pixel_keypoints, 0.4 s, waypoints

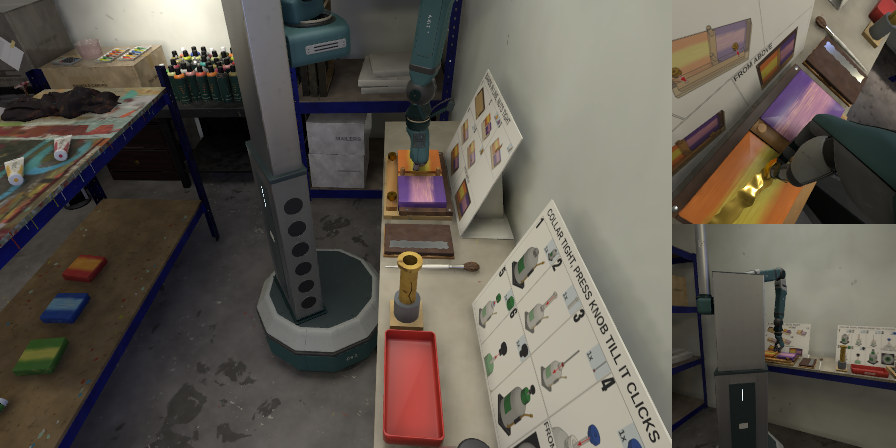R 252 -186 1237, 15 23 96, -10 97 -22, 0, tips 14 39 125, 16 52 126, 6 44 73. Base. Camera 735, -6 -77 -64

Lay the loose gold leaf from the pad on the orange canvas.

R584380495583398496582412494t501493500i499511500m500500502 B500500500
